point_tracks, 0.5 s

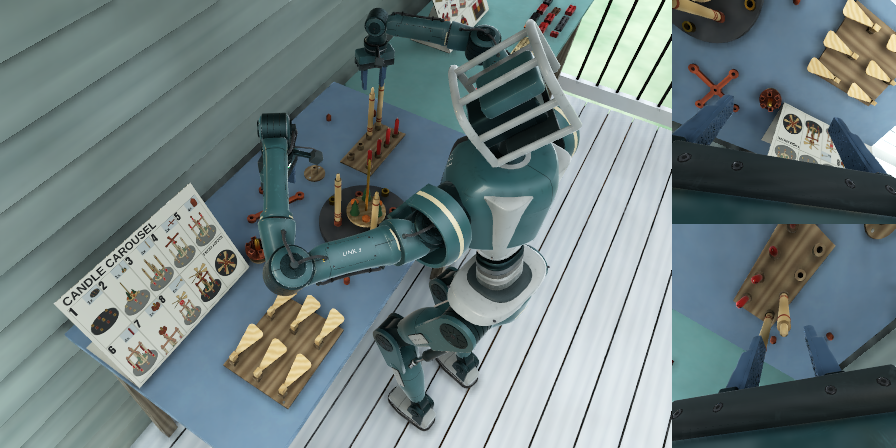R 115 -440 1652, 0 62 78, -95 23 -19, 46. L -127 -67 1249, 0 63 78, -29 74 -60, 110. Base. Camera 1249, 0 -62 -78
0: (374.1, 48.9, 1.558)
1: (381.6, 80.7, 1.658)
2: (361.9, 84.5, 1.646)
10: (277.4, 158.2, 1.156)
11: (271.6, 214.9, 1.210)
12: (290.9, 175.8, 1.289)
base: (0.000, 0.000, 0.000)

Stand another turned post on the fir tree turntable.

0: (373.3, 58.7, 1.581)
1: (381.1, 89.4, 1.681)
2: (361.6, 93.4, 1.669)
